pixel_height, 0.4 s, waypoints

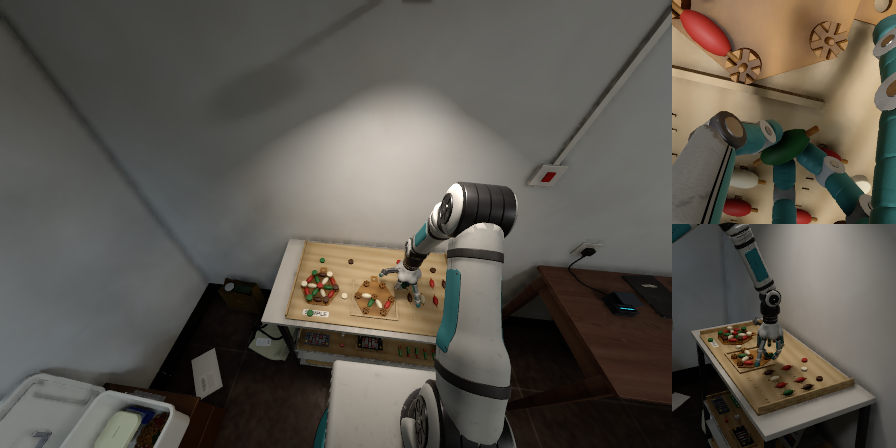R 288 875 496, 0 100 0, 73 0 68, 18, tips 0 -15 146, 93 -30 144, 10 14 146, -10 14 146, -97 -32 142. Base. Camera 954, 0 71 70, 100 0 0

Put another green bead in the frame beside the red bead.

R389290075499442500485t500511494i497500501m496492495r506492495l500500500 B500500500
